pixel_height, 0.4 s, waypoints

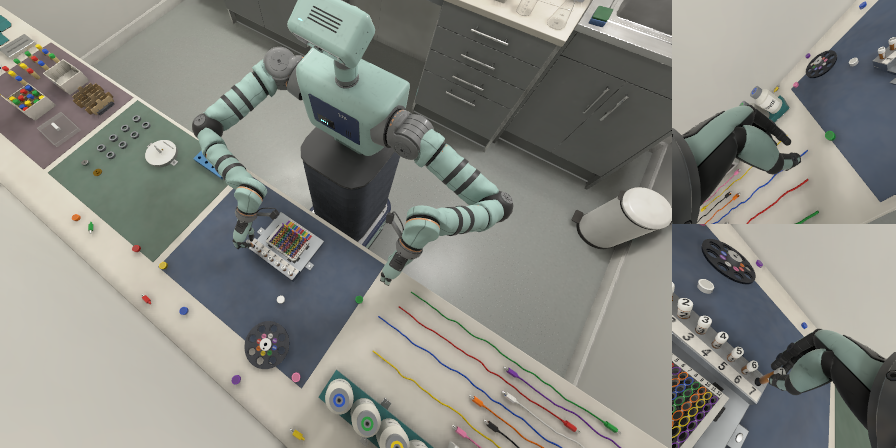R -306 928 324, -1 100 1, -59 0 -81, 6, tips 12 29 104, 20 46 106, 5 51 105. L 124 821 189, 0 100 0, 52 0 85, 7, tips 13 -25 104, 13 -53 106, 6 -37 62. Base. Camera 1012, -2 92 38, 100 2 0

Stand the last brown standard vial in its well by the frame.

R249241081499500499494t500505499i500498499m500497499 L386273191500500500501t500500500i500500500m500500500 B500500500
